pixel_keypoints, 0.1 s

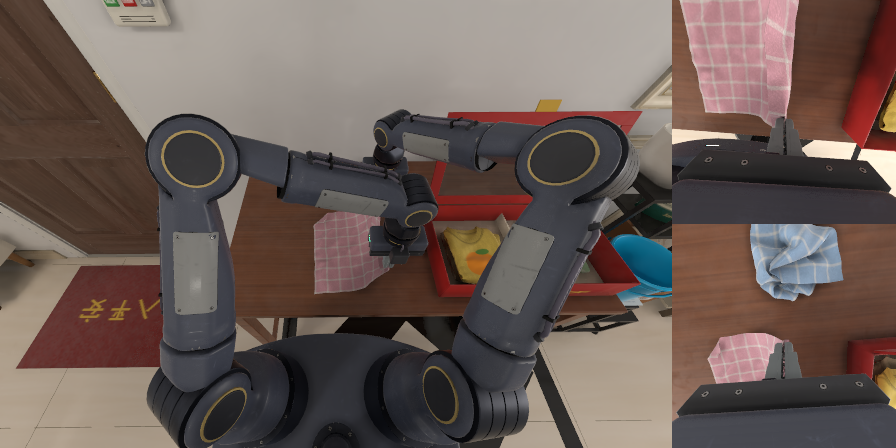R 123 -96 732, 0 46 89, 100 0 0, 2. L 125 90 598, 0 58 82, 100 -1 1, 2. Base. Head 0 54. Camera 650, 0 -58 -81

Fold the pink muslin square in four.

R549409508539450506544450506 L563517506556557505550557505 E500500
